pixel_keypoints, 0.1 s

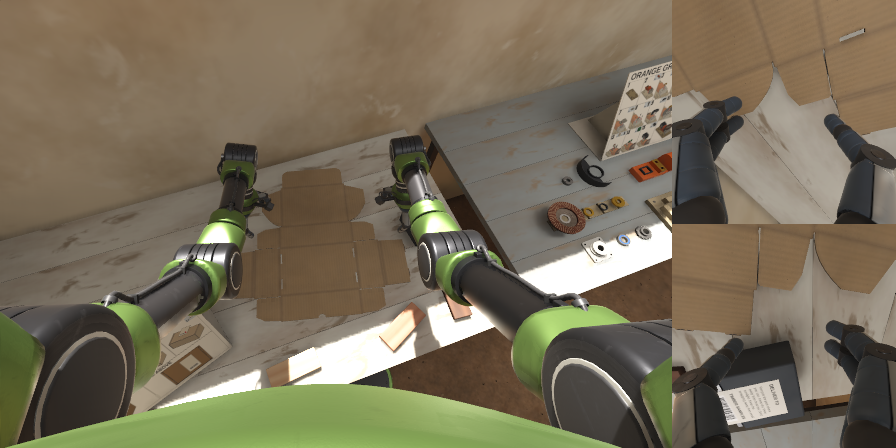R 177 -33 1004, -10 38 92, -32 -89 33, 91, tips 0 -55 146, 12 53 147, -12 53 147. L -240 -17 1009, 9 38 92, -32 89 -33, 91, tips 0 55 146, 12 -53 147, -12 -53 147. Base. Camera 980, 0 -44 -90

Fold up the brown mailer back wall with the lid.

R561475499556517507540480491t500511498i500489497m500489497 L402489497410529506426493490t500488497i500512496m500512496 B500500500
